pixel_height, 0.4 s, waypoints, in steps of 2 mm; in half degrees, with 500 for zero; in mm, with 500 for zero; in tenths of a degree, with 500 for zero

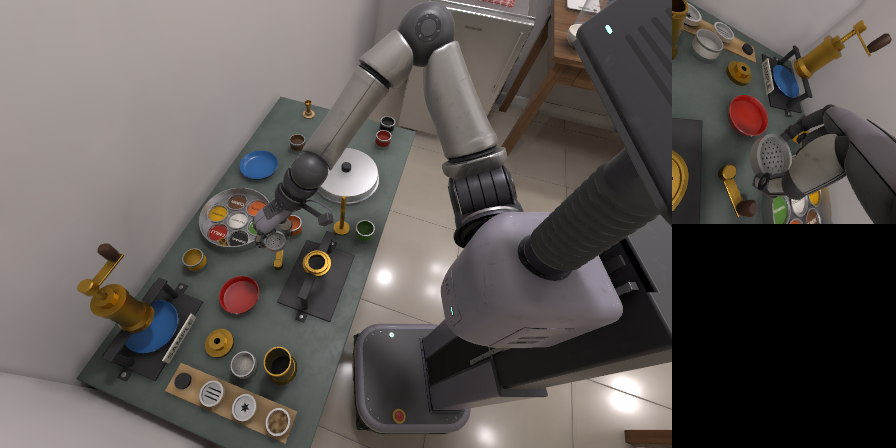R -120 642 362, 0 100 -1, -91 -1 -42, 28, tips 13 11 104, 13 65 105, 5 37 53, -9 36 47. Base. Camera 1652, 2 84 54, 100 -3 0

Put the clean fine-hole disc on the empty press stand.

R273239506500500500485t500509499i500491499m500500501r500500500 B454516500
